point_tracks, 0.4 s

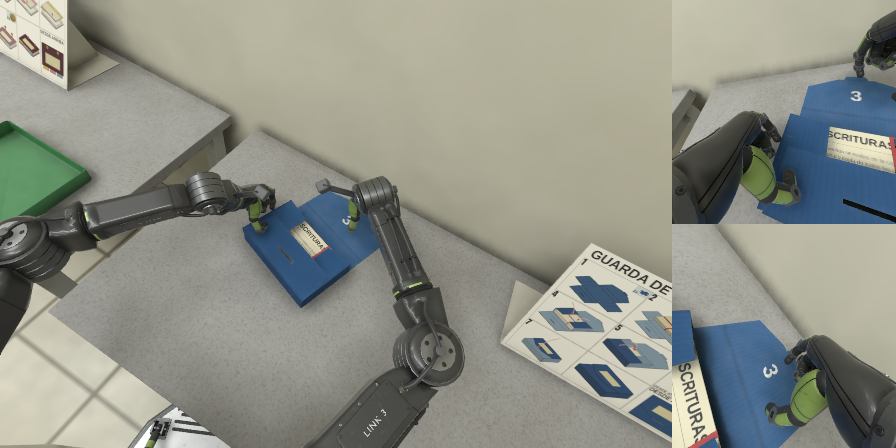R 42 -18 857, -17 61 77, 16 -76 63, 42, tips 15 7 122, 15 85 121, 6 44 74, -10 40 66, -21 39 60. L -167 -14 838, 24 65 72, -19 76 -62, 28, tips 17 -17 106, 16 -76 107, 6 -44 75, -10 -40 66, -21 -39 60. Base. Camera 751, 14 -54 -83
0: (362.3, 183.3, 0.764)
1: (349.8, 225.1, 0.837)
2: (352.8, 207.2, 0.876)
3: (0.015, 0.007, 0.122)
4: (0.015, 0.085, 0.121)
5: (0.006, 0.044, 0.074)
6: (-0.010, 0.040, 0.066)
7: (-0.021, 0.039, 0.060)
10: (248.6, 182.5, 0.751)
11: (265.9, 224.8, 0.823)
12: (271.9, 210.7, 0.853)
13: (0.017, -0.017, 0.106)
14: (0.016, -0.076, 0.107)
15: (0.006, -0.044, 0.075)
16: (-0.010, -0.040, 0.066)
17: (-0.021, -0.039, 0.060)
base: (0.000, 0.000, 0.000)

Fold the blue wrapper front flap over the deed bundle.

0: (375.6, 178.8, 0.805)
1: (361.3, 217.4, 0.881)
2: (365.2, 203.6, 0.914)
3: (0.015, 0.014, 0.108)
4: (0.016, 0.078, 0.108)
6: (-0.010, 0.040, 0.067)
10: (249.0, 186.8, 0.763)
11: (265.6, 228.1, 0.835)
12: (271.6, 213.7, 0.865)
13: (0.010, -0.016, 0.106)
14: (0.016, -0.077, 0.108)
15: (0.006, -0.044, 0.074)
